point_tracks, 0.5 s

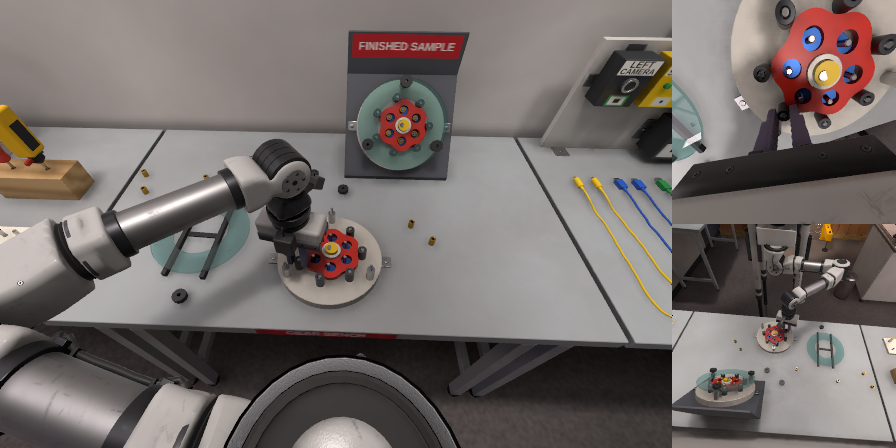R -74 67 592, 1 64 77, 97 19 -16, 17. Base. Head 3 50. Camera 549, 0 -64 -77
0: (289.6, 217.1, 0.500)
1: (288.1, 255.6, 0.595)
2: (306.1, 259.5, 0.589)
base: (0.000, 0.000, 0.000)
head: (0.046, 0.879)

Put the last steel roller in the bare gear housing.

0: (290.2, 217.0, 0.500)
1: (284.5, 254.7, 0.596)
2: (309.8, 260.2, 0.588)
